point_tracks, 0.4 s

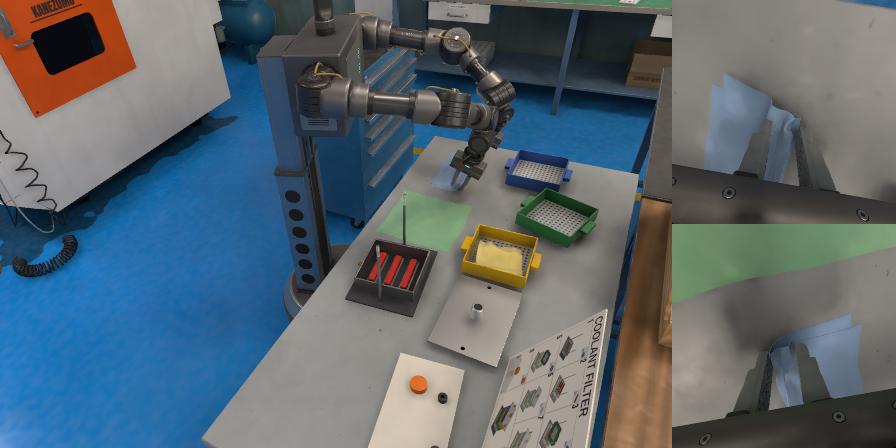R 435 -140 1692, -18 64 74, -85 -48 21, 25. L 541 -265 1826, -18 65 74, 85 48 -22, 25. Base. Camera 1041, -9 -76 -64
0: (470.2, 158.6, 1.602)
1: (462.8, 186.7, 1.687)
2: (451.4, 180.8, 1.697)
10: (488.8, 129.2, 1.737)
11: (481.2, 156.7, 1.821)
12: (470.4, 151.3, 1.831)
base: (0.000, 0.000, 0.000)

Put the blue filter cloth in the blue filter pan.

0: (472.1, 156.0, 1.593)
1: (465.4, 184.7, 1.677)
2: (452.3, 178.0, 1.688)
10: (490.6, 126.6, 1.726)
11: (483.5, 154.6, 1.810)
12: (471.2, 148.6, 1.821)
base: (0.000, 0.000, 0.001)
